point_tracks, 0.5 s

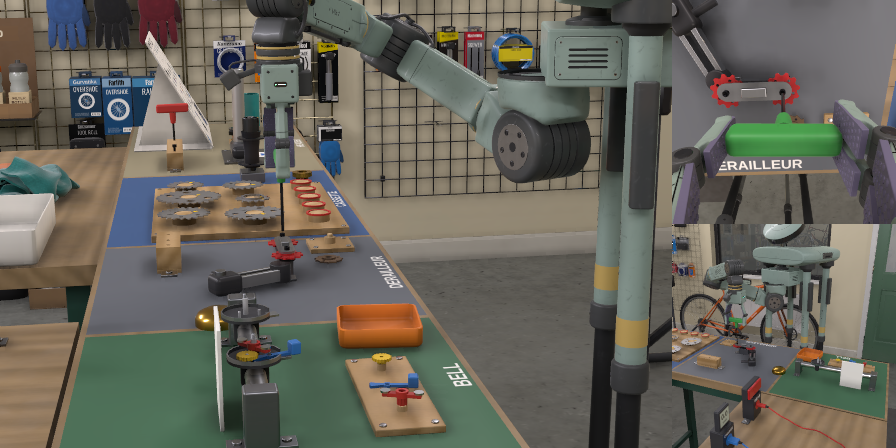R -81 -91 1657, 2 97 23, -10 -23 97, 73. Base. Camera 452, -1 -97 -23
0: (277.9, 80.6, 1.629)
1: (282.1, 167.6, 1.612)
2: (278.5, 156.4, 1.703)
base: (0.000, 0.000, 0.000)

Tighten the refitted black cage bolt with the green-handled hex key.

0: (276.8, 80.9, 1.629)
1: (306.0, 163.1, 1.646)
2: (251.9, 161.2, 1.667)
